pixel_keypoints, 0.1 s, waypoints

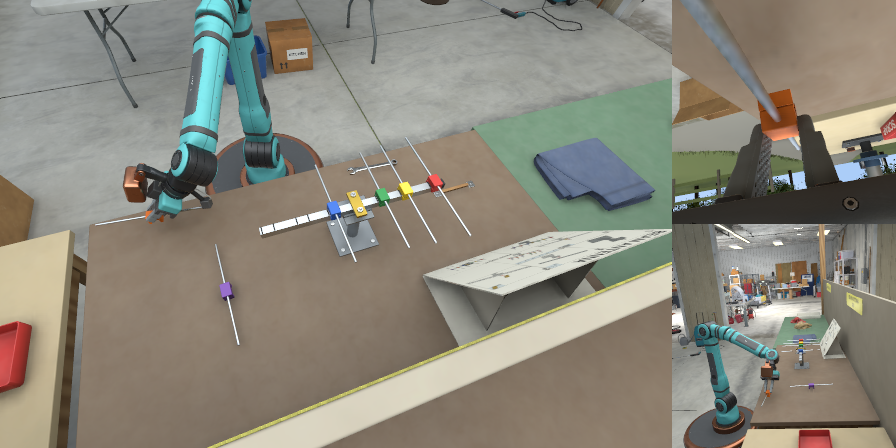R -496 -29 844, -73 48 48, 22 83 -50, 24. Camera 788, 3 -52 -85

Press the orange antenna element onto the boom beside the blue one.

R337445495316477487315485501
